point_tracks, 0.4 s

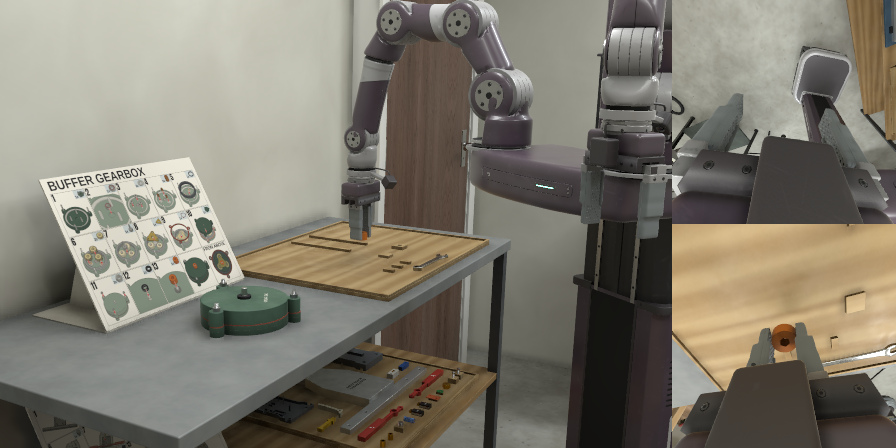R 58 21 1859, 0 98 21, 57 -17 81, 28. L 383 -3 1076, -1 98 20, -42 -19 89, 94. Base. Camera 483, 1 -98 -20
0: (360.2, 181.5, 1.834)
1: (354.1, 234.0, 1.840)
2: (365.2, 230.3, 1.879)
10: (624.6, 132.0, 1.052)
11: (587.6, 213.3, 1.126)
12: (649.5, 228.7, 1.025)
base: (0.000, 0.000, 0.000)

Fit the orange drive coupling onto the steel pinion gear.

0: (338.0, 183.0, 1.747)
1: (334.6, 237.0, 1.762)
2: (340.2, 235.4, 1.779)
10: (624.7, 132.1, 1.052)
11: (587.6, 213.2, 1.126)
12: (649.6, 228.8, 1.025)
